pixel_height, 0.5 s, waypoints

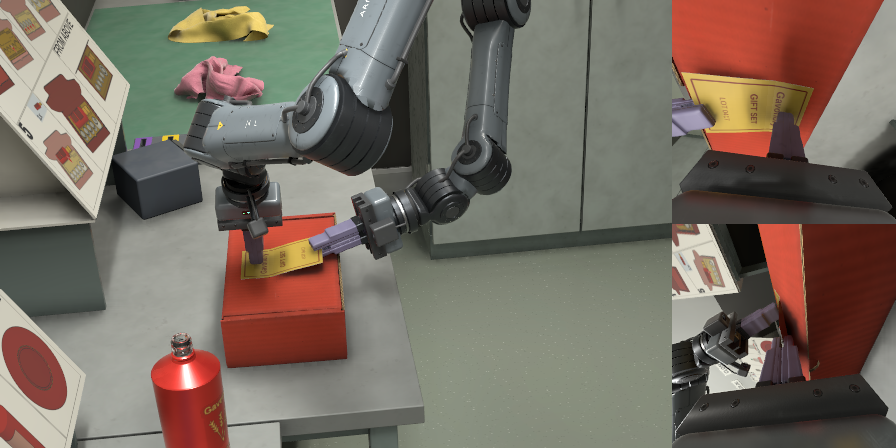R -81 850 1491, -93 20 -30, 20 98 1, 4. L -179 854 1490, -1 97 26, -100 0 -4, 0. Base. Camera 954, -3 48 88, 100 7 0

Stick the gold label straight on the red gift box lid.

R325243106500500500509 L255255093500500500501 B500501500
